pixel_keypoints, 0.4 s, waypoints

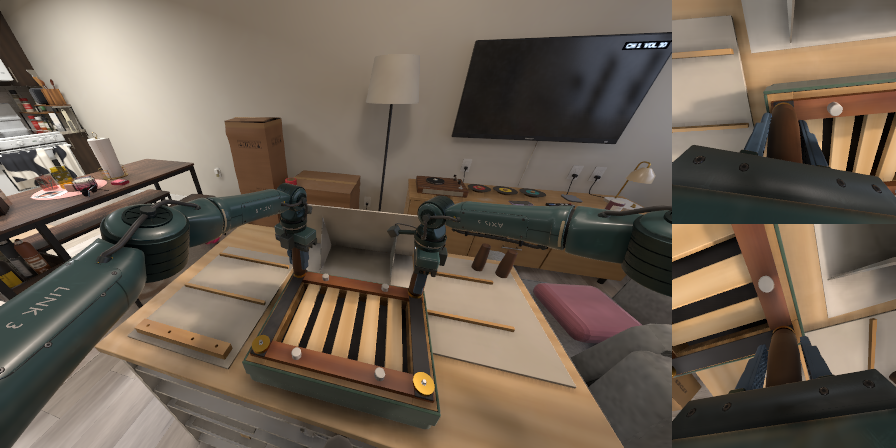R 217 153 594, 0 86 52, 29 -49 82, 45. L -109 112 659, 0 85 52, 85 27 -45, 35. Base. Camera 583, 0 -86 -52

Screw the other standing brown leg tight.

R589535512591600516570578502 L458504500464557511459553487 B500500500
